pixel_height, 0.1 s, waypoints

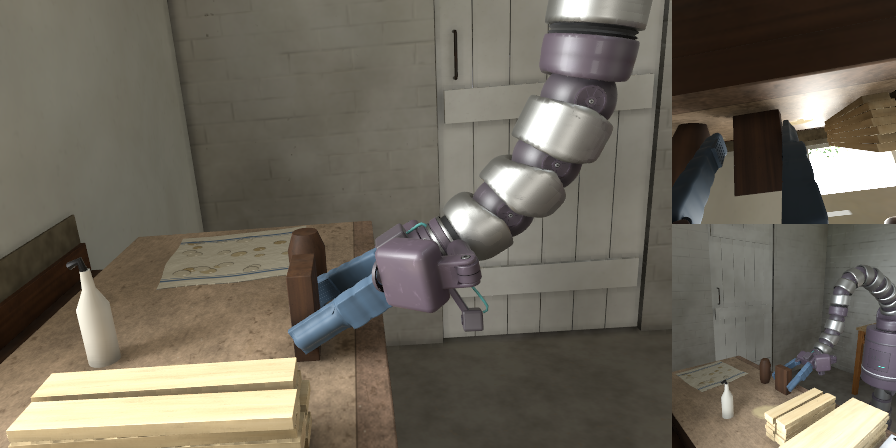R -64 329 614, -85 52 2, -2 0 -100, 96. Camera 367, -2 30 95, 100 8 0

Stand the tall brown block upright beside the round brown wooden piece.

R332313065500500500500
